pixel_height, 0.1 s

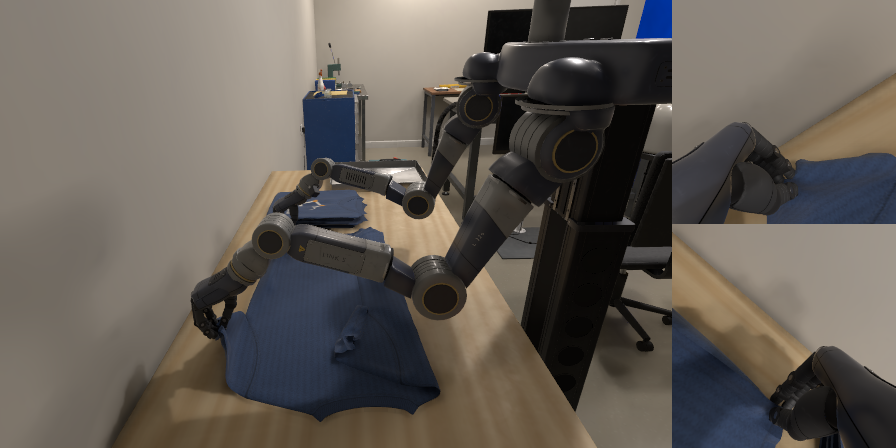R -181 534 1119, -10 100 0, -99 -10 -5, 0, tips 15 36 125, 22 51 126, 3 51 126, -12 47 122, -28 49 110. L -252 492 614, -10 100 -1, 99 10 6, 0, tips 15 -37 125, 21 -52 126, 4 -49 126, -13 -47 122, -28 -49 109. Base. Camera 570, -1 42 91, 100 3 0

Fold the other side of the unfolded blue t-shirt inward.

R286228042500500503499t501513496i499490497m501495498r500500500l500500500 L223314100501500503501t501487496i499507498m500505497r500500500l501500500 B500500500
